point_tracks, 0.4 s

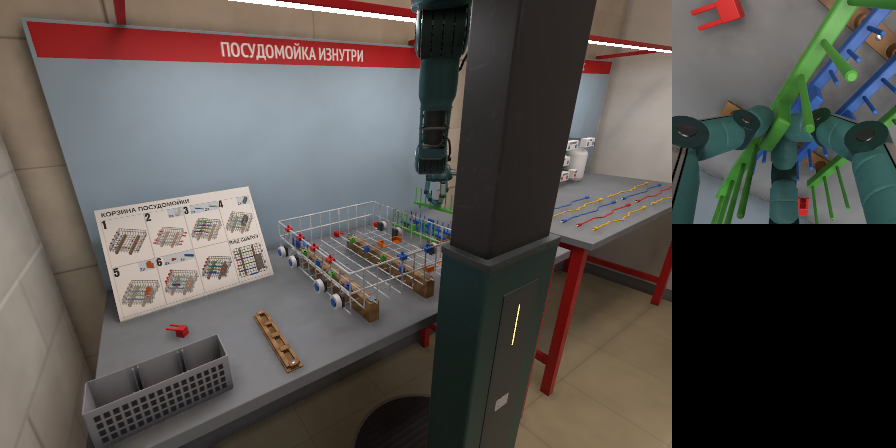R 407 -87 1312, 4 93 37, -80 25 -54, 5, tips 0 -17 152, 7 4 149, -6 4 149. Base. Camera 505, -4 -94 -34
0: (438.2, 172.0, 1.268)
1: (437.8, 200.7, 1.319)
2: (434.0, 202.0, 1.305)
3: (0.000, -0.017, 0.152)
4: (0.007, 0.004, 0.149)
5: (-0.006, 0.004, 0.149)
base: (0.000, 0.000, 0.000)

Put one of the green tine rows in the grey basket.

0: (424.2, 158.5, 1.211)
1: (423.1, 188.9, 1.264)
2: (420.8, 190.2, 1.249)
3: (0.000, 0.007, 0.138)
4: (-0.002, -0.010, 0.140)
5: (0.005, -0.010, 0.139)
